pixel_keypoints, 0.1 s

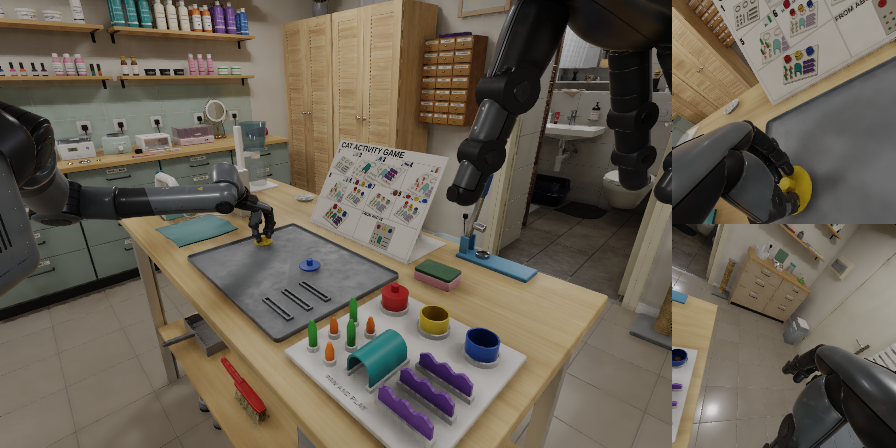R 133 -26 208, 1 93 37, 99 -6 11, 96, tips 17 -13 122, 29 106 123, 6 107 125, -18 107 121. L -217 34 1059, 1 93 38, -48 34 -81, 19, tips 17 -29 123, 25 -64 125, 6 -65 124, -13 -40 66. Camera 1319, -1 -93 -38

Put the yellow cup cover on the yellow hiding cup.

R785098500632438501815425500 L423458500423518503430513497t500497500i499506500m500505500r500500499
